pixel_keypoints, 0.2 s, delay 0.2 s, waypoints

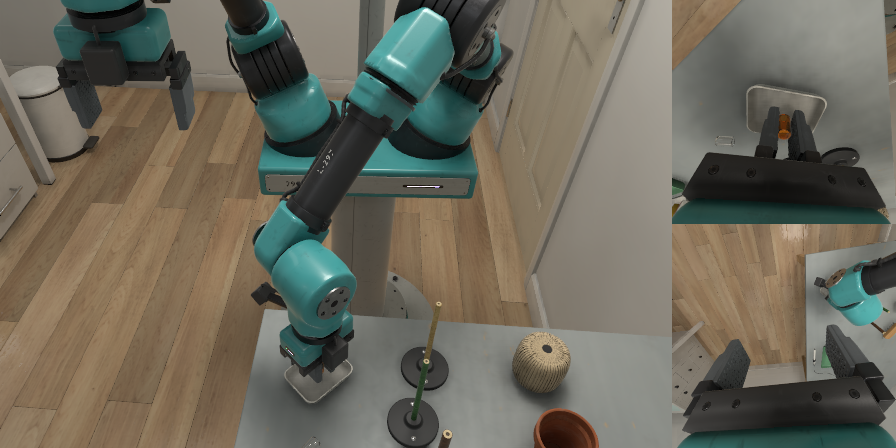R -216 -123 582, 0 72 70, 100 2 -2, 94. L -27 210 800, 0 72 70, 73 -47 49, 15. Camera 745, 0 -72 -70

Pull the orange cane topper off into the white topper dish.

L479643509486707504477719514
